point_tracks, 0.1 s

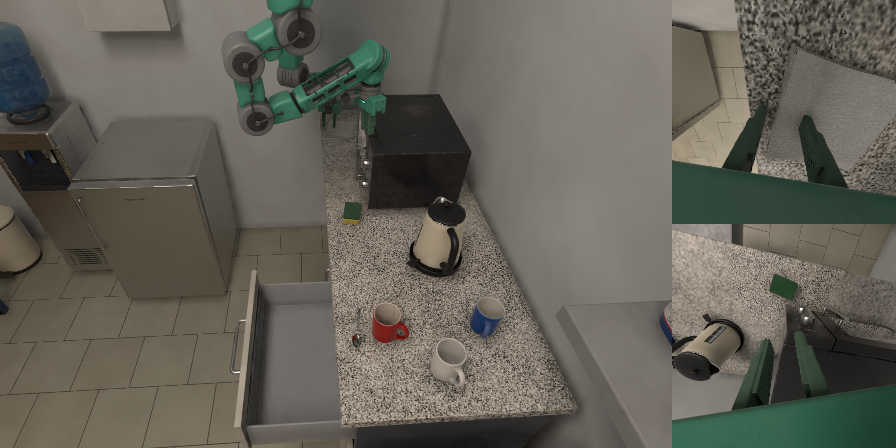R 103 -305 1327, -1 73 69, -49 -60 63, 28. L -36 -499 2052, -4 73 69, 98 15 -10, 42. Base. Camera 1953, 1 -73 -69
0: (368.9, 96.6, 1.244)
1: (370.2, 134.2, 1.312)
2: (362.4, 127.6, 1.342)
10: (328.6, 103.7, 1.970)
11: (334.0, 126.2, 2.049)
12: (322.1, 124.8, 2.056)
base: (0.000, 0.000, 0.000)

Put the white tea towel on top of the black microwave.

0: (368.9, 96.6, 1.244)
1: (370.3, 134.2, 1.312)
2: (362.4, 127.6, 1.342)
10: (328.6, 104.1, 1.971)
11: (334.0, 126.6, 2.051)
12: (322.1, 125.1, 2.057)
